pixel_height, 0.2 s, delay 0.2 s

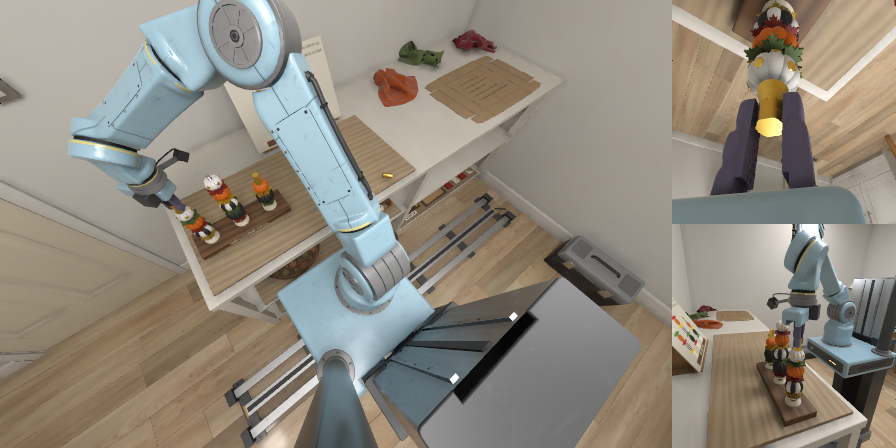R -394 473 297, 0 100 -1, 99 0 -16, 17. Camera 701, 0 89 46, 100 0 0

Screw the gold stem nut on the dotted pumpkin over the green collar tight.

R174207228500601500493
